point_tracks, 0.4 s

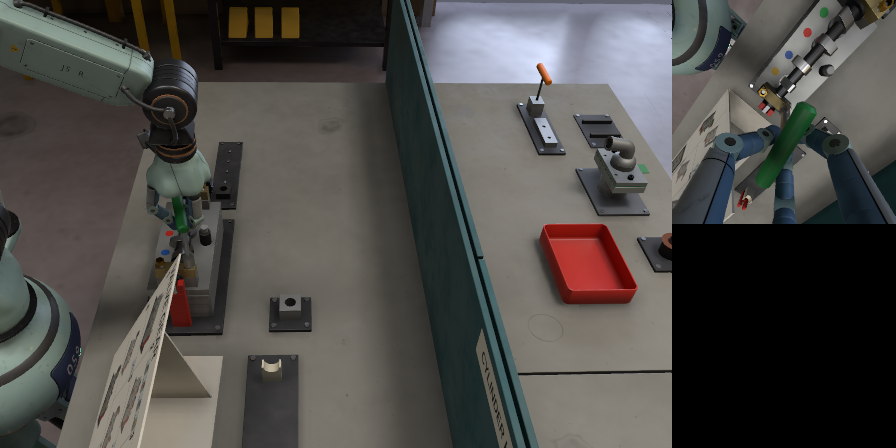R -252 -4 1072, -10 69 71, 96 -11 24, 4, tips 0 -12 146, 9 6 146, -6 4 146. Base. Camera 977, 3 -73 -68
0: (176.7, 165.2, 0.986)
1: (174.4, 221.2, 1.069)
2: (189.4, 219.6, 1.075)
3: (0.000, -0.012, 0.146)
4: (0.009, 0.006, 0.146)
5: (-0.006, 0.004, 0.146)
base: (0.000, 0.000, 0.000)

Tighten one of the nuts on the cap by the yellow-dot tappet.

0: (176.0, 166.2, 0.986)
1: (173.8, 220.8, 1.071)
2: (190.2, 220.8, 1.074)
3: (0.001, 0.012, 0.132)
4: (-0.012, -0.012, 0.129)
5: (0.011, -0.007, 0.134)
